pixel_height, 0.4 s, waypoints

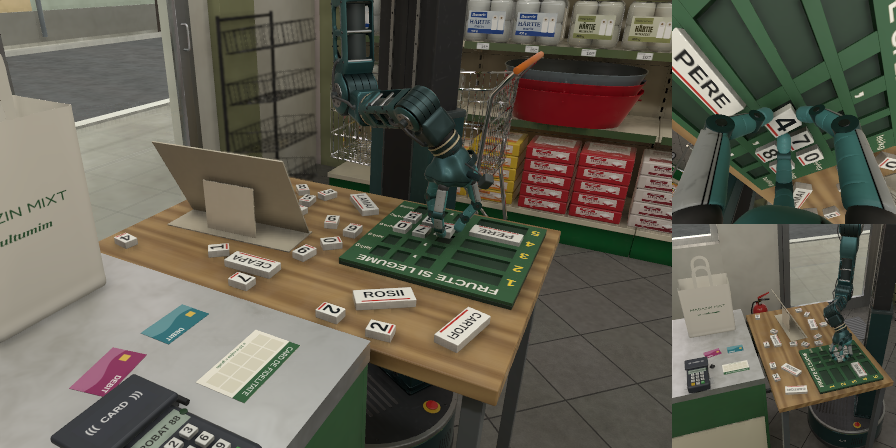R 220 454 981, 1 100 0, -100 1 -1, 32, tips 0 -24 152, 22 13 153, -21 12 153. Base. Camera 500, 0 42 91, 100 0 0

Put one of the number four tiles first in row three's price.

R445229033499504501485t500504499i498498500m505497498 B500500500
